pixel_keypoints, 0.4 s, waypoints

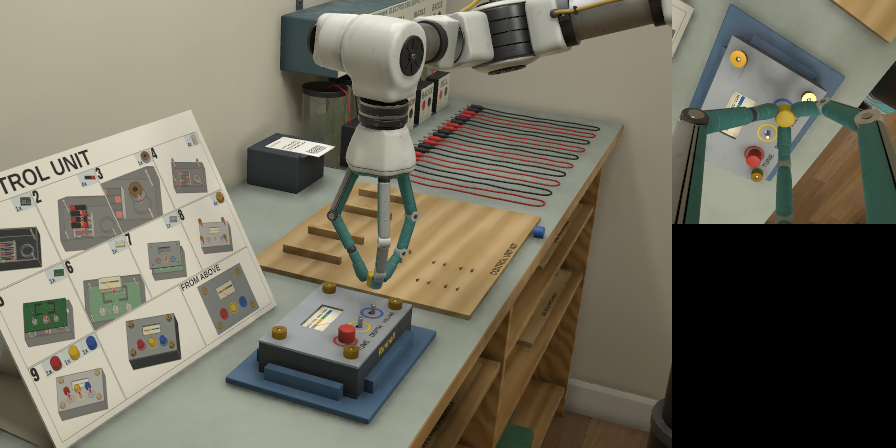R 49 66 1206, -3 92 38, 91 18 -37, 15, tips 0 -13 199, 13 7 199, -12 7 199. Base. Camera 616, 5 -93 -37

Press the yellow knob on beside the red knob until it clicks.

R528469457514602455530606460t500509497i486492494m513494496 B500500500
